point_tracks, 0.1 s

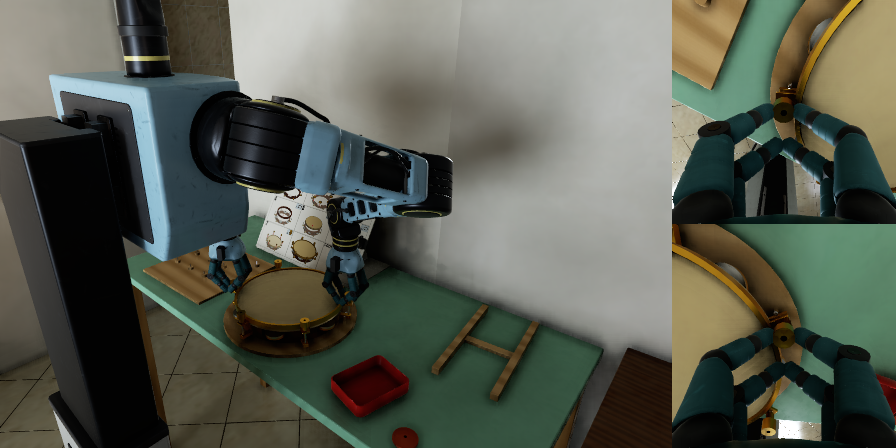R 21 175 1070, -1 93 38, 84 21 -50, 14, tips 18 -15 131, 19 15 131, -19 6 127, -19 -6 127. L -263 152 1123, 1 92 38, 99 4 -13, 14, tips 19 15 131, 19 -16 131, -19 -7 127, -19 5 127. Base. Camera 651, 0 -92 -38
0: (344.4, 251.1, 1.024)
1: (337.7, 294.3, 1.078)
2: (349.8, 298.5, 1.061)
3: (0.018, -0.015, 0.131)
4: (0.019, 0.015, 0.131)
5: (-0.019, 0.006, 0.127)
6: (-0.019, -0.006, 0.127)
10: (225.4, 240.2, 1.078)
11: (236.9, 284.1, 1.121)
12: (223.8, 283.3, 1.125)
13: (0.019, 0.015, 0.131)
14: (0.019, -0.016, 0.131)
15: (-0.019, -0.007, 0.127)
16: (-0.019, 0.005, 0.127)
base: (0.000, 0.000, 0.000)

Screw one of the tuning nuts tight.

0: (340.8, 249.0, 1.034)
1: (339.5, 291.8, 1.088)
2: (341.9, 296.1, 1.070)
3: (0.018, -0.001, 0.125)
4: (0.019, -0.006, 0.121)
5: (-0.019, -0.005, 0.122)
6: (-0.019, 0.004, 0.122)
10: (221.9, 239.0, 1.083)
11: (229.0, 283.8, 1.121)
12: (224.4, 281.2, 1.134)
13: (0.019, 0.004, 0.127)
14: (0.019, 0.001, 0.124)
15: (-0.019, -0.003, 0.126)
16: (-0.019, 0.000, 0.125)
